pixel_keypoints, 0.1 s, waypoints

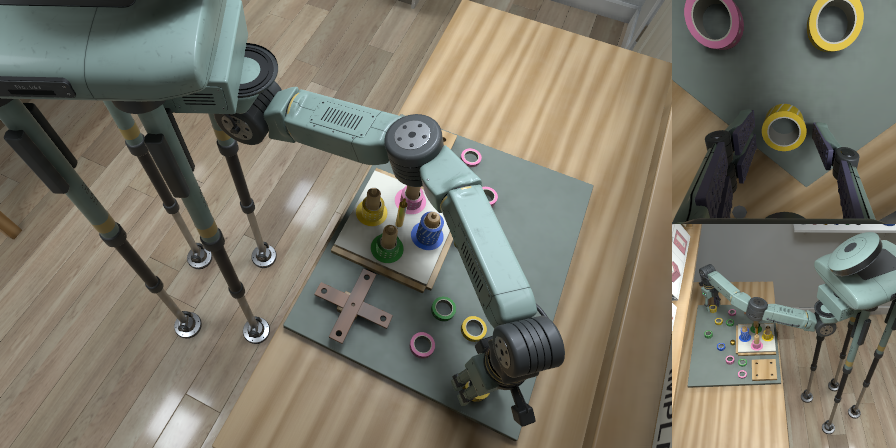R 248 276 880, 0 48 88, 95 -27 15, 58. Base. Camera 1819, 0 -48 -88

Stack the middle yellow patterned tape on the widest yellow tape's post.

R658715519619750516659728516 B500500500
